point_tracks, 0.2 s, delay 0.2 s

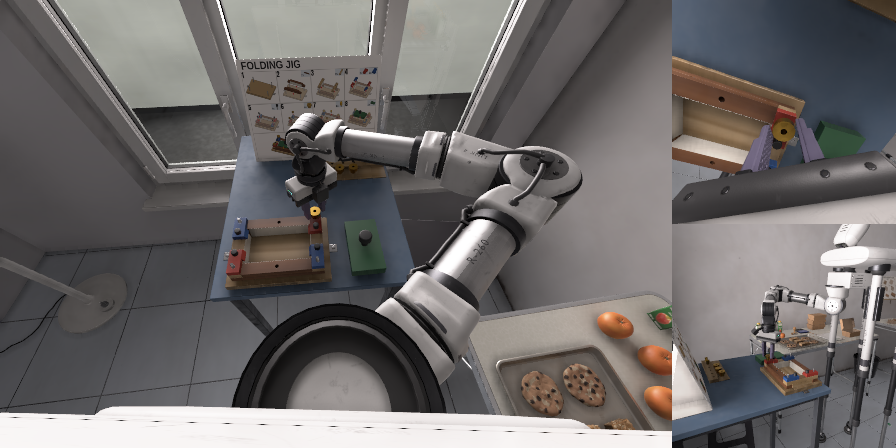R -55 -36 670, 0 58 82, 80 -49 35, 33. Base. Head 1 55. Camera 619, 0 -58 -82
0: (310.2, 175.6, 0.572)
1: (305.0, 214.2, 0.661)
2: (322.1, 204.5, 0.680)
base: (0.000, 0.000, 0.000)
head: (0.022, 0.958)

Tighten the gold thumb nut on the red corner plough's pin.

0: (310.5, 175.3, 0.573)
1: (307.4, 208.2, 0.672)
2: (320.1, 210.4, 0.668)
